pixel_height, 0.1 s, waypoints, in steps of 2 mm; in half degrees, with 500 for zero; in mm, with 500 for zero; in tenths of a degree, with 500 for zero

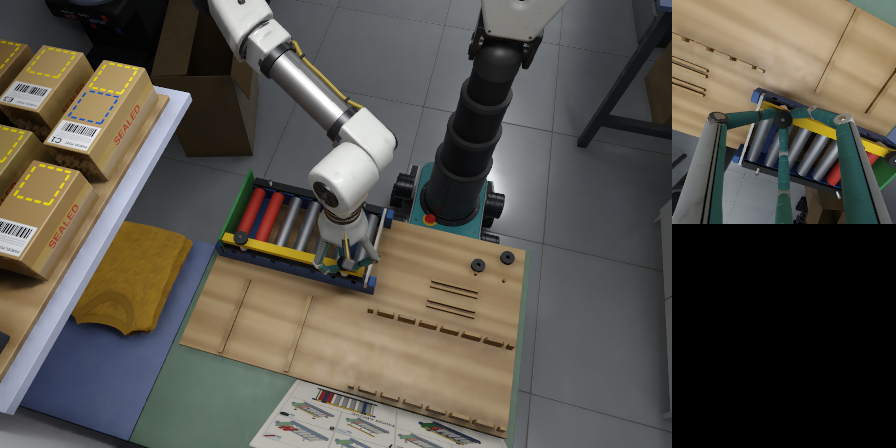R 2 871 404, 1 100 1, -91 0 41, 23, tips 0 -19 199, 15 9 199, -16 9 199. Base. Camera 1765, -1 87 49, 100 2 0

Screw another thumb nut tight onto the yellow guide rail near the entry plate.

R343261448500500500486t500503499i496498499m503497499 B500500500
